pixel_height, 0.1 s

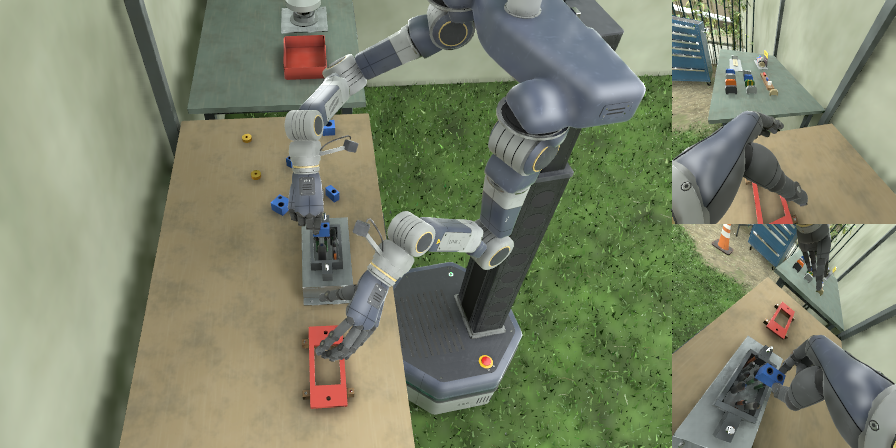R -57 1003 818, 0 100 -1, 4 -1 -100, 6, tips 16 31 124, 16 60 125, 6 45 63, -10 43 56, -22 42 51. L -31 932 522, -75 66 -2, -1 3 100, 96, tips 15 12 123, 21 -106 124, 4 -106 125, -13 -107 122, -28 -104 102. Base. Camera 1154, -1 77 63, 100 1 0

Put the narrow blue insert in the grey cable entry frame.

R314225149500499500494t502516495i502484494m500500500r500500500l501500500 L323322222500500500500 B500500500
